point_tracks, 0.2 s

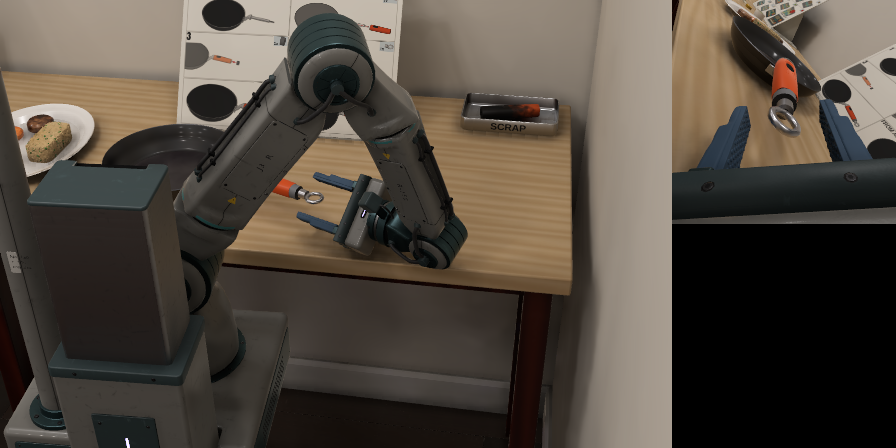R -35 -41 1511, -82 -28 50, 38 -92 11, 57. Base. Camera 1723, -3 -83 -55
0: (377.2, 218.5, 1.452)
1: (303.6, 219.5, 1.507)
2: (322.4, 174.8, 1.516)
base: (0.000, 0.000, 0.000)

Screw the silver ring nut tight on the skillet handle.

0: (377.6, 218.5, 1.452)
1: (310.8, 219.9, 1.524)
2: (316.2, 173.9, 1.499)
